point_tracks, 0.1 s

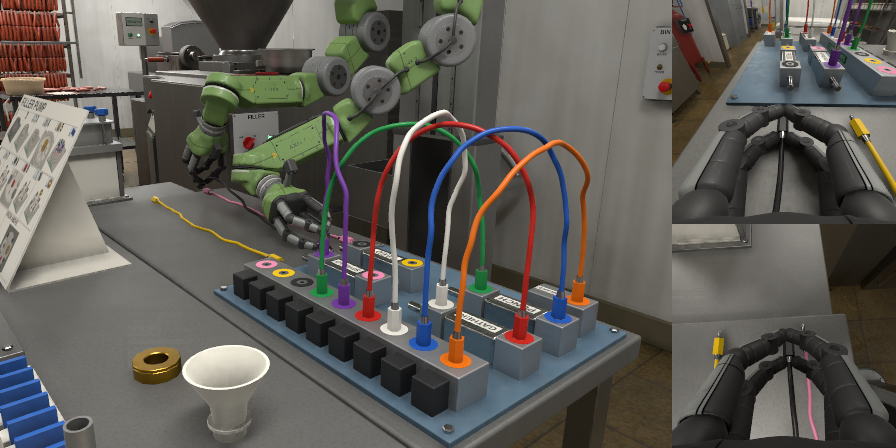R -339 -123 1438, -36 65 67, 79 -17 58, 0, tips 18 -1 146, 18 7 147, -18 16 146, -18 -3 146. L -34 21 1075, 58 54 -61, -79 17 -59, 0, tips 18 5 147, 18 -7 147, -18 -12 147, -18 9 147. Base. Camera 355, 0 -96 -29
0: (208.1, 137.2, 1.357)
1: (194.2, 173.9, 1.432)
2: (201.7, 173.0, 1.444)
3: (0.018, -0.001, 0.146)
4: (0.018, 0.007, 0.147)
5: (-0.018, 0.016, 0.146)
6: (-0.018, -0.003, 0.146)
10: (282.8, 200.8, 1.149)
11: (312.5, 235.2, 1.070)
12: (321.2, 233.3, 1.081)
13: (0.018, 0.005, 0.147)
14: (0.018, -0.007, 0.147)
15: (-0.018, -0.012, 0.147)
16: (-0.018, 0.009, 0.147)
base: (0.000, 0.000, 0.000)

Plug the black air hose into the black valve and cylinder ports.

0: (208.1, 137.2, 1.357)
1: (194.2, 174.0, 1.432)
2: (201.7, 173.0, 1.444)
3: (0.018, 0.039, 0.111)
4: (0.018, -0.046, 0.092)
5: (-0.018, -0.038, 0.098)
6: (-0.018, 0.046, 0.092)
10: (283.1, 201.3, 1.148)
11: (312.8, 235.8, 1.069)
12: (321.5, 233.8, 1.081)
13: (0.018, -0.033, 0.116)
14: (0.018, 0.043, 0.099)
15: (-0.018, 0.042, 0.098)
16: (-0.018, -0.043, 0.098)
